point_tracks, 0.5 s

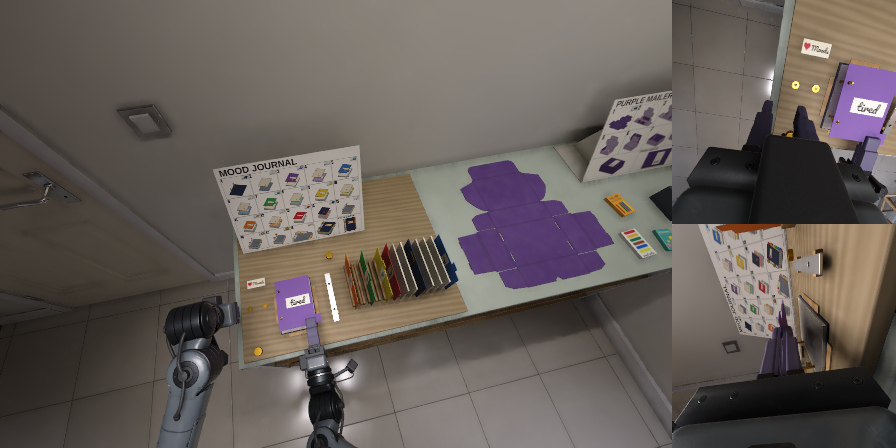R -71 279 783, -22 -82 53, 6 53 84, 1. L -279 233 717, -5 23 97, 98 -19 10, 30. Base. Head 0 62. Camera 1689, 0 -47 -88
0: (317.9, 368.4, 0.719)
1: (309.5, 320.9, 0.774)
2: (310.5, 322.6, 0.791)
10: (209.1, 317.6, 0.600)
11: (237.0, 310.9, 0.719)
12: (217.3, 315.1, 0.715)
base: (0.000, 0.000, 0.000)
head: (-0.002, 1.084)

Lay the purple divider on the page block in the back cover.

0: (318.4, 368.4, 0.739)
1: (310.2, 322.2, 0.794)
2: (311.1, 323.7, 0.811)
